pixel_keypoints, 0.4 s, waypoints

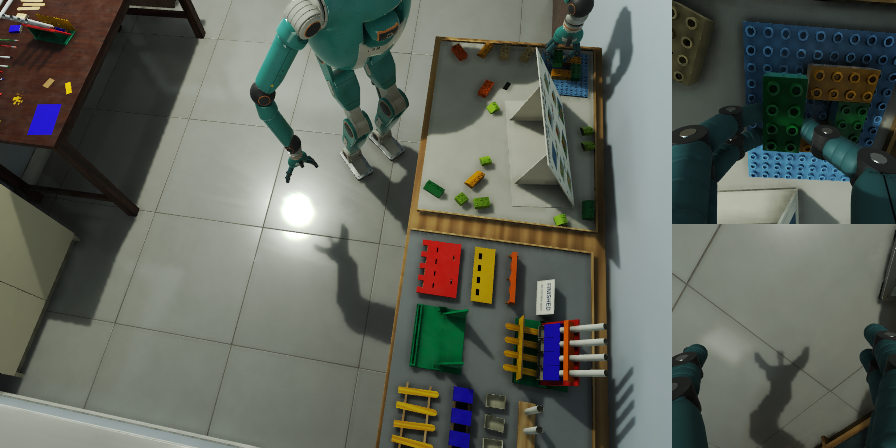R -157 -237 2283, 10 41 91, 84 -53 15, 126, tips 0 -75 146, 12 74 147, -12 74 147. L 789 -587 1775, 10 41 91, 98 13 -17, 25, tips 0 20 144, 12 -22 146, -12 -22 146. Base. Camera 2304, -10 -40 -91

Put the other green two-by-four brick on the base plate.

R460400500i500500500m500500500 L733212501726251502716249500t500470485i500527489m500526489 B500500500
